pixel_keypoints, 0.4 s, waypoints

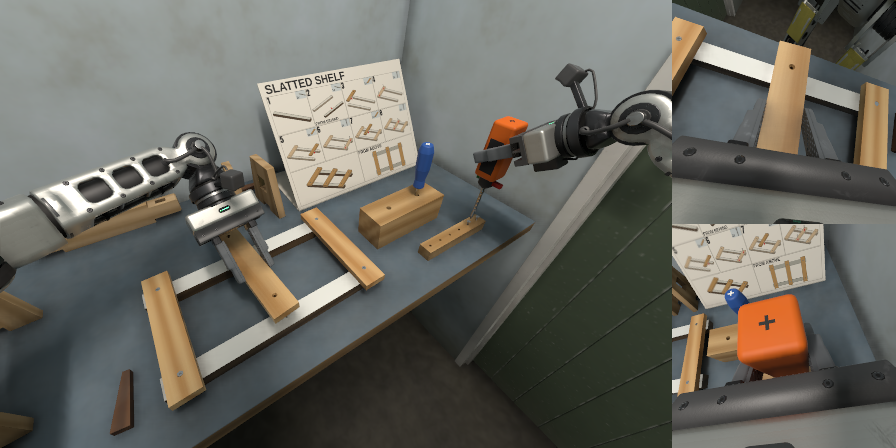R 290 -134 528, -44 -3 90, 84 -37 40, 42. L -139 74 475, 46 89 8, -76 44 -47, 43. Base. Camera 456, 0 -74 -68

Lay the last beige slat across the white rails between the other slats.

R727368498648394514655389483 L402487541416591542444570525 B500500500
